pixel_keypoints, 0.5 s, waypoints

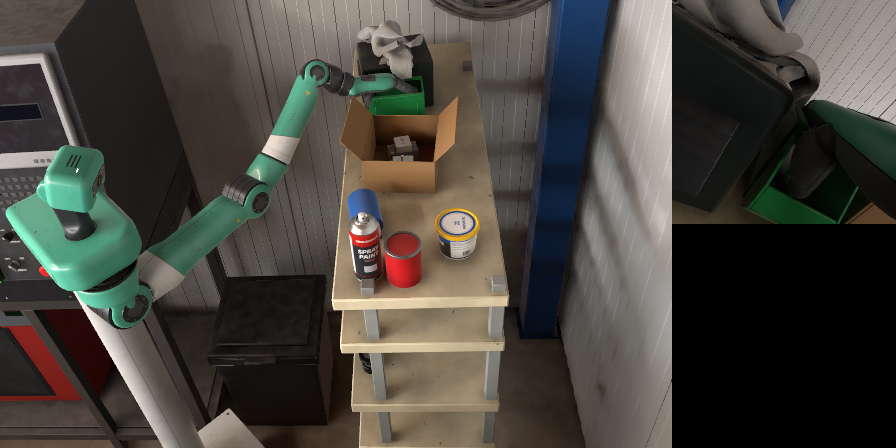R 174 -317 1891, 54 62 58, 84 -39 -37, 72, tips 21 12 153, 30 105 155, 6 104 155. Camera 1116, -12 -73 -68

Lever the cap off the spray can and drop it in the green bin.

R528260481534321482566297480t500500500i500500500m500500500
